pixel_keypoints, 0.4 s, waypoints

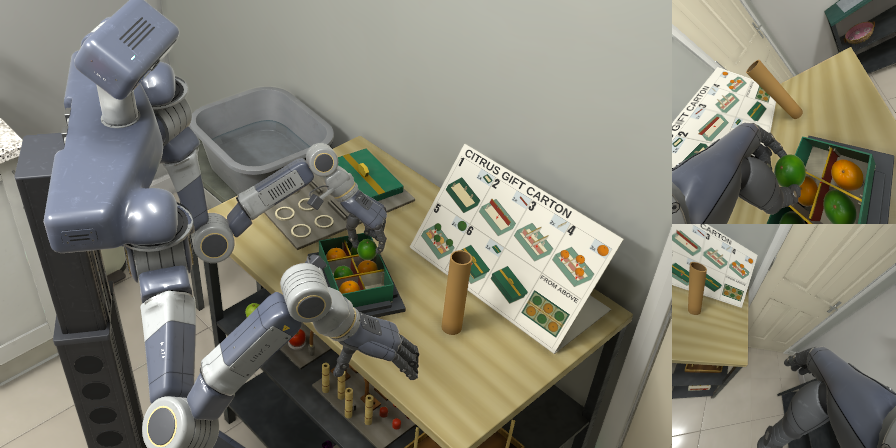R 63 239 1406, -1 76 65, 99 -9 12, 96, tips 15 -12 123, 21 106 124, 4 106 125, -13 107 122, -28 104 102. L 74 51 1950, 3 77 64, -91 -23 33, 25, tips 15 -19 124, 15 -74 125, 7 -45 63, -10 -42 56, -22 -41 51. Base. Camera 2335, 0 -76 -65

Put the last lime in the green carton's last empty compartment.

R539637500503716500570705500 L539498493534556492545561494t501483496i502516496m500500500r501500500l501501501 B500500500
